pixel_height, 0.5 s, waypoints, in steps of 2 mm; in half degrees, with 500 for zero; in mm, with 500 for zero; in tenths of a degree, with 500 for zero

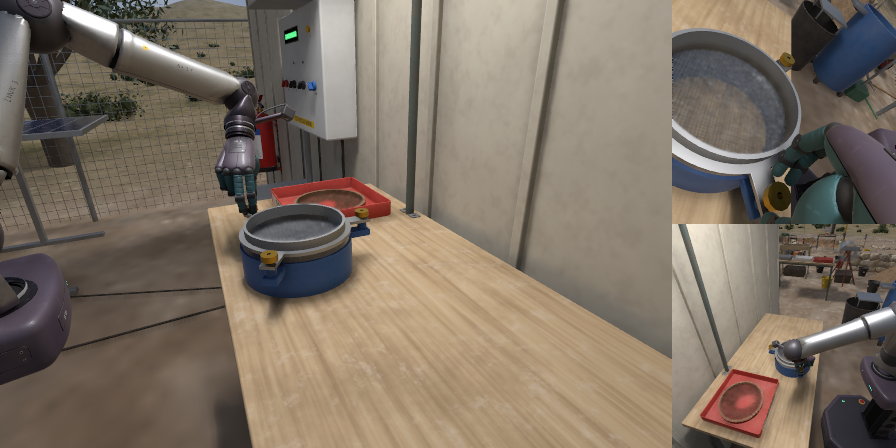R -188 258 741, 1 100 0, 3 0 -100, 33, tips 15 23 124, 24 71 125, 6 71 125, -10 42 58, -22 41 53. Base. Camera 1162, -2 39 92, 100 4 0

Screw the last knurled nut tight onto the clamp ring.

R250202454500358501501t500499500i500500500m500501500r501498506l501499506 B500500500
